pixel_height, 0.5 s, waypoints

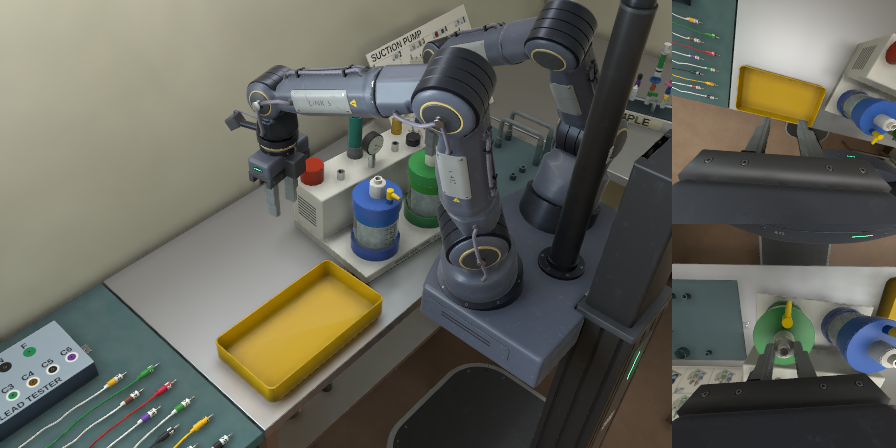R 219 900 1271, 0 100 0, -62 0 -79, 27. L -95 797 956, 1 100 0, 56 0 83, 39. Base. Camera 1121, 0 66 75, 100 0 0

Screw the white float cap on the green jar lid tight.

R434145221500397500500 L282200324500500500500 B500500500
